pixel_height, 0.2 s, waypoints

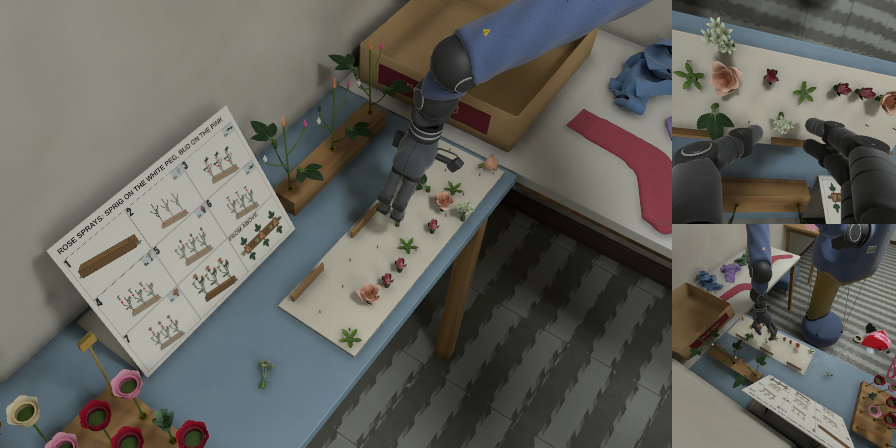R 127 1088 924, -16 99 -2, -50 -10 -86, 54, tips 0 -39 177, 15 37 178, -15 37 178. Base. Camera 1183, 0 78 62, 100 0 0

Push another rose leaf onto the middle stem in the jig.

R402197095500492500484t500511500i500490500m500490500 B500500500
